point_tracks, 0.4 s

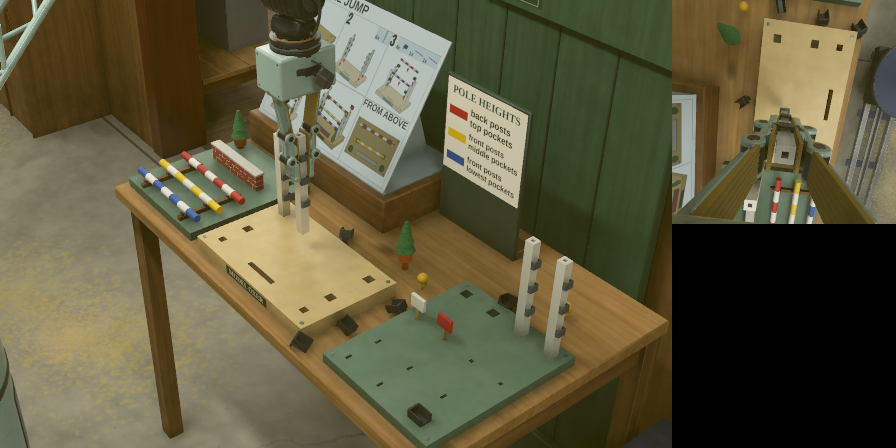R -67 -109 1837, 1 83 55, -80 34 -49, 17. Camera 1938, -1 -83 -56
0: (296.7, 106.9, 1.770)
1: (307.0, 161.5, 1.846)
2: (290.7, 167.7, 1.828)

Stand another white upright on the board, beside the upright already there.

0: (252.4, 94.6, 1.810)
1: (259.4, 150.0, 1.882)
2: (250.5, 153.1, 1.872)
